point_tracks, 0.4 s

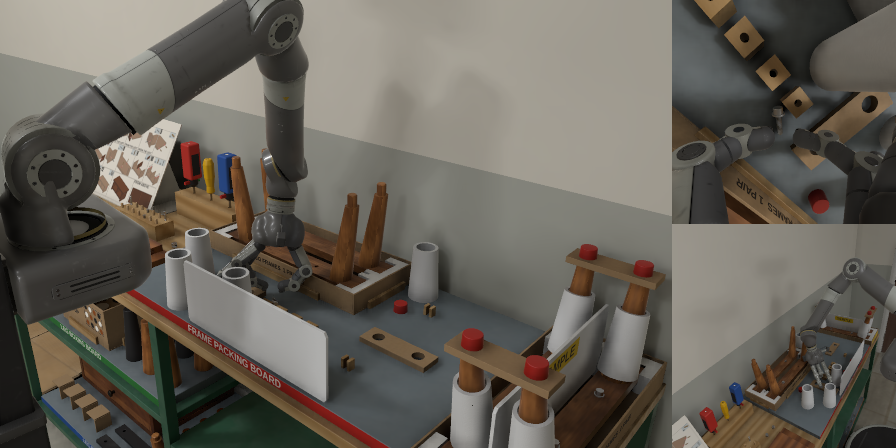R -139 143 1399, -12 97 21, -99 -9 -12, 19, tips 0 -22 158, 30 125 157, 0 20 160, -30 116 164. Base. Camera 1515, 0 -92 -39
0: (276.9, 235.2, 1.374)
1: (280.5, 289.0, 1.402)
2: (262.6, 287.5, 1.397)
3: (0.000, -0.022, 0.158)
4: (0.030, 0.125, 0.157)
5: (0.000, 0.020, 0.160)
6: (-0.030, 0.116, 0.164)
base: (0.000, 0.000, 0.000)

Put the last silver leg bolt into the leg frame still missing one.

0: (277.0, 246.1, 1.384)
1: (280.7, 299.4, 1.411)
2: (262.7, 297.9, 1.407)
4: (0.030, 0.124, 0.157)
6: (-0.030, 0.121, 0.160)
